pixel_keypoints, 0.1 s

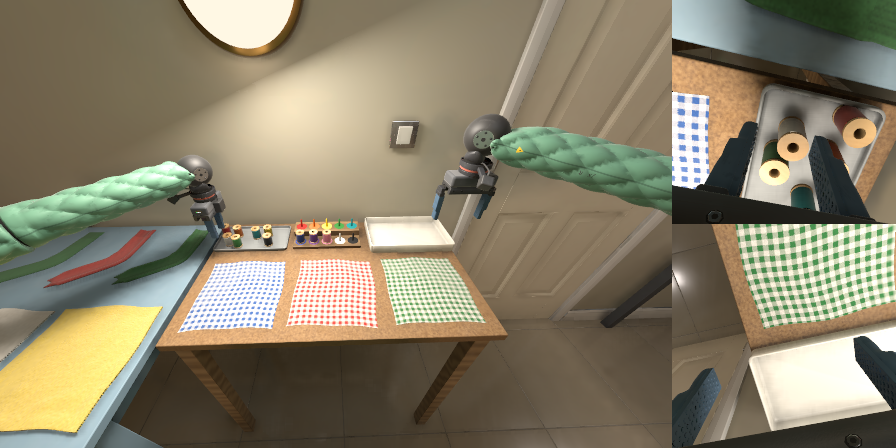R 335 -27 620, 0 81 58, -100 2 -3, 110. L -398 20 755, 0 81 58, -3 -58 81, 44. Base. Camera 533, 0 -81 -58

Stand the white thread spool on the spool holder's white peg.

R634423500642483500596485500 L371461502386499502379516502
